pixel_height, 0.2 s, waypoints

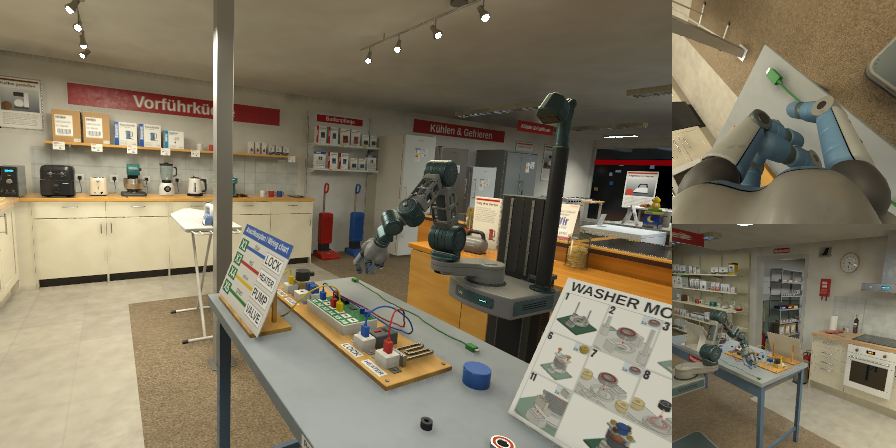R 132 393 1449, -28 82 51, 23 57 -79, 0, tips 0 21 129, 18 0 158, 0 -19 96, -18 0 157. Base. Camera 467, 1 15 99, 100 -5 0

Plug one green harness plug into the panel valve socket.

R363272059515490496500t500508492i500500500m500495502r500500500 B500500500
